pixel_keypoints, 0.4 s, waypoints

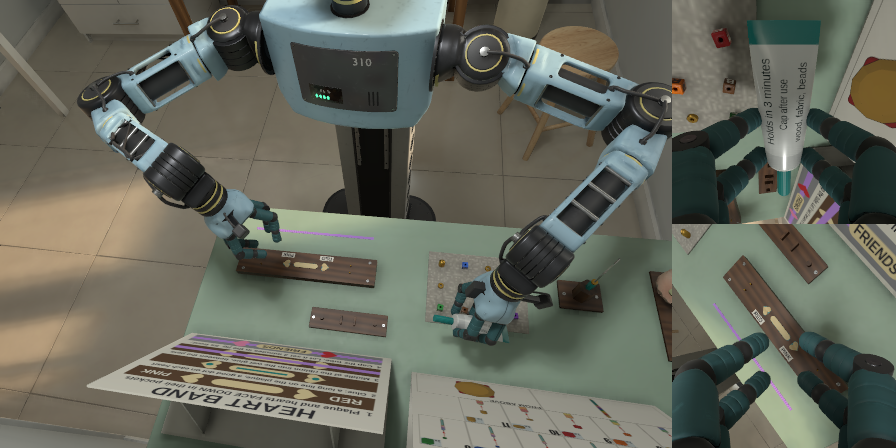R -137 30 806, 49 49 72, -68 73 -4, 23, tips 19 -19 131, 19 20 132, -19 19 131, -19 -20 131. L 238 179 775, -23 60 76, -8 77 -63, 31, tips 19 23 131, 19 -23 131, -19 -20 131, -19 21 131. Base. Camera 862, -10 -50 -86

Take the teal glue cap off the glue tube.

R373473495434512469416528497t500500500i500500500m500500500r500500500 L605550547571620527568596518t500492498i500515495m500513495r500486495 B500500500
